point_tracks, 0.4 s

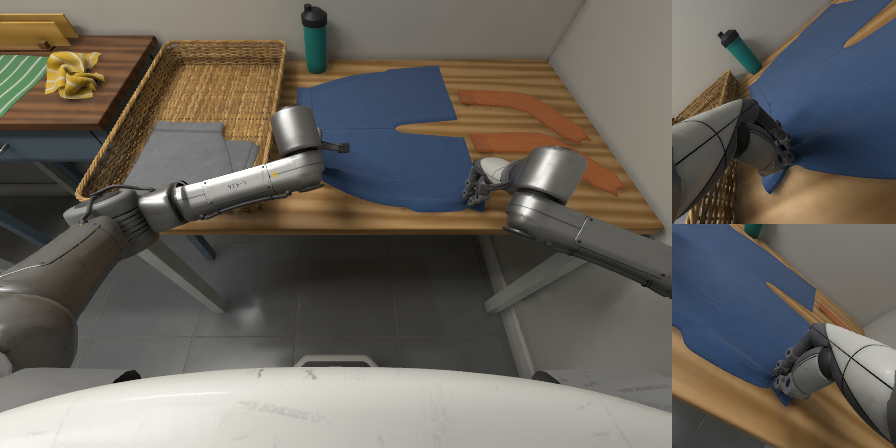R 318 -62 684, 0 52 85, 1 -85 52, 0, tips 17 40 135, 25 54 136, 9 56 136, -11 52 132. L -54 -147 737, 0 52 85, 0 85 -52, 0, tips 17 -42 134, 25 -59 136, 5 -58 136, -11 -52 132. Base. Head 0 58. Camera 1347, 0 -53 -85
0: (493.4, 160.9, 0.582)
1: (470.7, 200.3, 0.679)
2: (468.7, 193.5, 0.689)
3: (0.017, 0.040, 0.135)
4: (0.025, 0.054, 0.136)
5: (0.009, 0.056, 0.136)
6: (-0.011, 0.052, 0.132)
10: (310.4, 127.3, 0.635)
11: (313.6, 168.2, 0.732)
12: (313.9, 162.3, 0.742)
13: (0.017, -0.042, 0.134)
14: (0.025, -0.059, 0.136)
15: (0.005, -0.058, 0.136)
16: (-0.011, -0.052, 0.132)
base: (0.000, 0.000, 0.000)
head: (0.002, 1.014)

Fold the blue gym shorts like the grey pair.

0: (492.3, 159.8, 0.588)
1: (470.1, 199.1, 0.684)
2: (468.1, 192.4, 0.695)
3: (0.022, 0.083, 0.111)
4: (0.018, 0.029, 0.123)
5: (0.006, 0.043, 0.129)
10: (310.1, 126.3, 0.641)
11: (313.4, 167.0, 0.738)
12: (313.7, 161.2, 0.748)
13: (0.022, -0.081, 0.112)
14: (0.019, -0.033, 0.123)
15: (0.005, -0.043, 0.128)
16: (-0.011, -0.051, 0.131)
